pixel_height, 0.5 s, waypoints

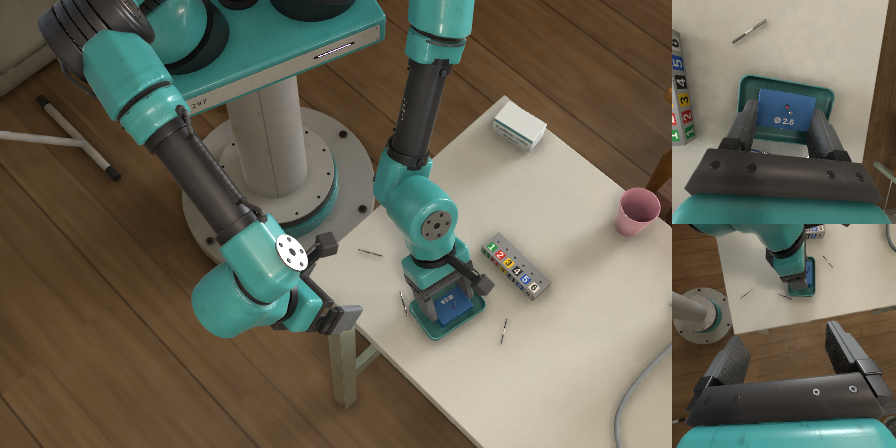R -44 1160 438, 58 75 30, 64 -20 -74, 94. L 141 1321 492, 23 90 -37, -84 -1 -54, 60. Camera 1350, -2 90 43, 100 3 0

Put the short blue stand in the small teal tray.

R325294189 L444297026500500500515
